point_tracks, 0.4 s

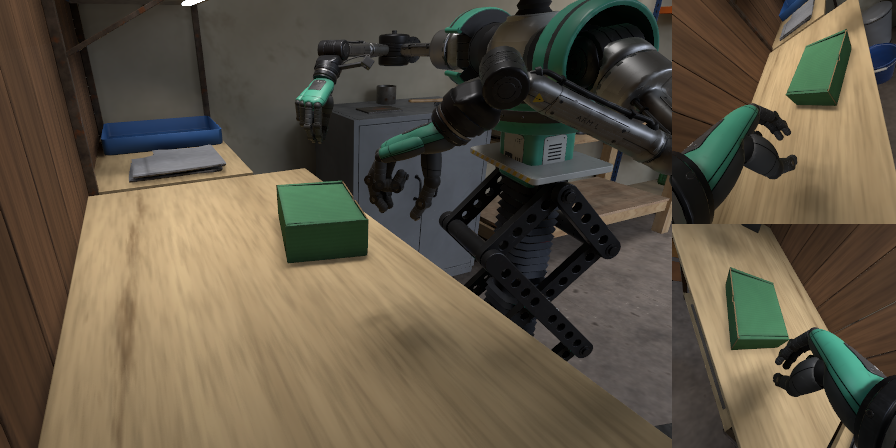R -40 -215 1083, 0 92 38, -45 34 -83, 12, tips 15 33 125, 23 60 125, 6 60 125, -10 40 66, -21 39 59. L 94 -26 642, -9 91 41, 82 30 -48, 32, tips 15 -23 124, 24 -70 125, 6 -71 125, -10 -41 66, -21 -39 59. Base. Camera 1241, -1 -92 -40
0: (318.3, 84.4, 1.036)
1: (321.9, 134.2, 1.096)
2: (315.7, 136.5, 1.069)
3: (0.015, 0.033, 0.125)
4: (0.023, 0.060, 0.125)
5: (0.006, 0.060, 0.125)
6: (-0.010, 0.040, 0.066)
7: (-0.021, 0.039, 0.059)
10: (413.3, 122.9, 0.592)
11: (416.2, 210.5, 0.629)
12: (384.0, 200.4, 0.654)
13: (0.015, -0.023, 0.124)
14: (0.024, -0.070, 0.125)
15: (0.006, -0.071, 0.125)
16: (-0.010, -0.041, 0.066)
17: (-0.021, -0.039, 0.059)
base: (0.000, 0.000, 0.000)

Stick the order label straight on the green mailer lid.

0: (306.1, 90.9, 0.977)
1: (310.3, 143.5, 1.035)
2: (302.9, 145.9, 1.009)
5: (0.006, 0.061, 0.126)
10: (452.4, 143.9, 0.507)
11: (439.7, 243.2, 0.546)
12: (399.9, 229.1, 0.557)
13: (0.016, -0.023, 0.124)
14: (0.024, -0.071, 0.125)
16: (-0.010, -0.041, 0.065)
base: (0.000, 0.000, -0.001)
